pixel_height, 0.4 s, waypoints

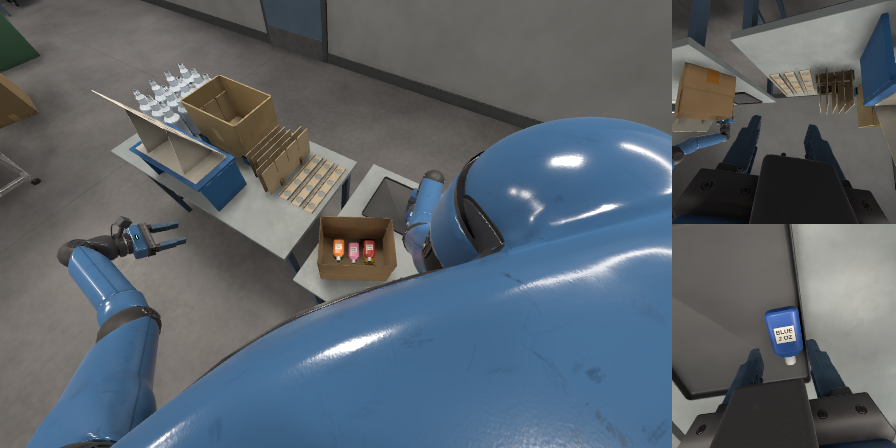R 359 874 530, 0 100 0, 85 0 -52, 56. L -533 681 329, 62 57 54, -58 -14 80, 56. Base. Head -30 62. Camera 947, 0 88 47, 100 0 0

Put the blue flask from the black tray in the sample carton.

R411215028500501500500 L177232266 B500500500
